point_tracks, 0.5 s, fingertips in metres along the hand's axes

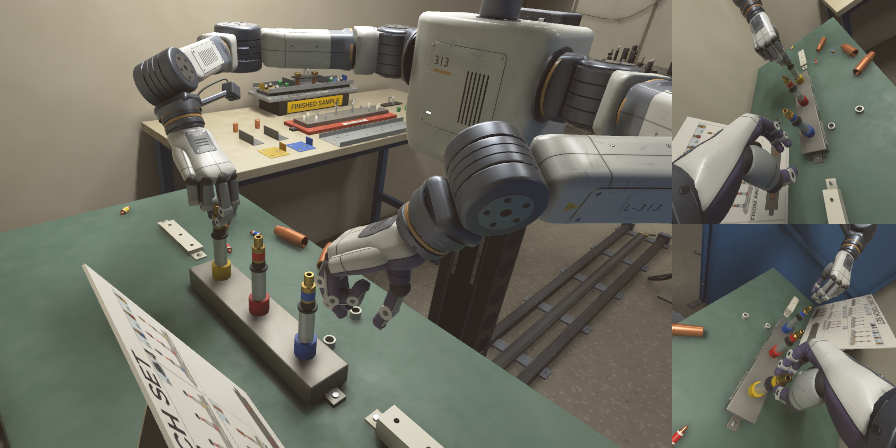R -190 -15 726, -8 87 49, 68 40 -61, 11, tips 14 33 124, 24 59 126, 6 59 125, -10 40 61, -21 40 56. L 30 98 514, -7 87 48, 88 28 -39, 29, tips 15 -25 124, 24 -69 125, 6 -69 125, -10 -41 66, -21 -39 60. Base. Camera 502, 7 -88 -48
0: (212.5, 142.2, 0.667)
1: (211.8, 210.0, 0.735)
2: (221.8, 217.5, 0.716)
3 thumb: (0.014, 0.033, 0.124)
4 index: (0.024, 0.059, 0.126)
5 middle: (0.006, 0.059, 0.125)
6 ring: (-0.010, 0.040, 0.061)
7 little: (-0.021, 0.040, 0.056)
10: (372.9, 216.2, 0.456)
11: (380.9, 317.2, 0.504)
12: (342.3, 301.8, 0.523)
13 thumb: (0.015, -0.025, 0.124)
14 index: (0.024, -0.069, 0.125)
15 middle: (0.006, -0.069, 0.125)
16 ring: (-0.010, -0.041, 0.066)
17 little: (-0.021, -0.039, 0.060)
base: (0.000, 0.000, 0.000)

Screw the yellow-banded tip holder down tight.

0: (213.5, 142.1, 0.668)
1: (219.6, 210.9, 0.735)
2: (215.9, 216.6, 0.717)
3 thumb: (0.017, 0.045, 0.121)
4 index: (0.022, 0.052, 0.124)
5 middle: (0.006, 0.054, 0.123)
6 ring: (-0.010, 0.040, 0.058)
7 little: (-0.021, 0.040, 0.053)
10: (373.0, 216.3, 0.456)
11: (381.0, 317.3, 0.504)
12: (342.3, 301.8, 0.523)
13 thumb: (0.015, -0.024, 0.124)
16 ring: (-0.010, -0.040, 0.066)
17 little: (-0.022, -0.039, 0.059)
